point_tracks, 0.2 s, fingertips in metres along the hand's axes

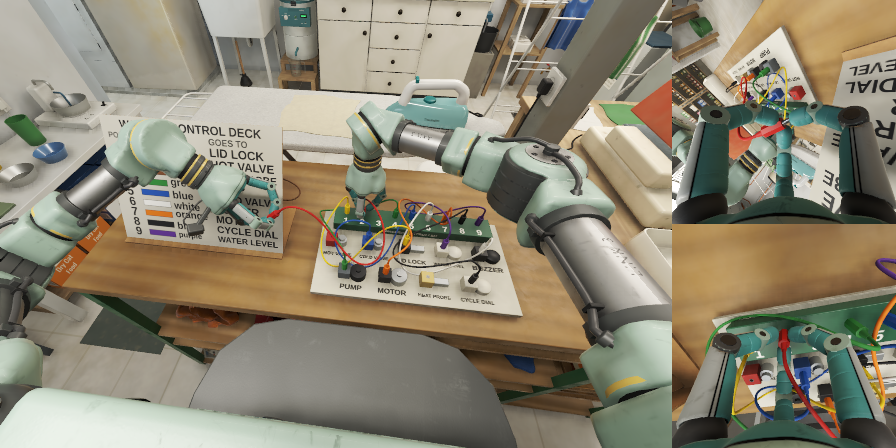R 71 -41 706, 3 59 81, 69 58 -45, 14, tips 0 -16 146, 13 7 145, -13 8 145. L -130 -8 562, 70 51 50, -70 38 60, 13, tips 0 15 131, 14 -7 131, -11 -6 132. Base. Camera 1406, 0 -63 -78
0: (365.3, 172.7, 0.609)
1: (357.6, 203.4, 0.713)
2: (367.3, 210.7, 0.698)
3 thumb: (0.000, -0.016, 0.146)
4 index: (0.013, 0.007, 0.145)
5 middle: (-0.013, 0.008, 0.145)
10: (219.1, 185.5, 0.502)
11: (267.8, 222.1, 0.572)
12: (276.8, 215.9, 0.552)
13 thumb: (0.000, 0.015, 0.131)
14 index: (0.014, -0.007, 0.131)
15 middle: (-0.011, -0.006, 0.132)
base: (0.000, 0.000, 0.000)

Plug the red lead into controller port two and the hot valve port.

0: (365.3, 172.2, 0.609)
1: (355.3, 201.2, 0.717)
2: (369.8, 212.1, 0.694)
3 thumb: (0.000, -0.024, 0.147)
4 index: (0.020, 0.012, 0.147)
5 middle: (-0.020, 0.011, 0.147)
10: (218.9, 185.4, 0.502)
11: (269.4, 220.8, 0.568)
12: (274.9, 217.1, 0.556)
13 thumb: (0.000, 0.013, 0.130)
14 index: (0.007, -0.004, 0.127)
15 middle: (-0.005, -0.004, 0.128)
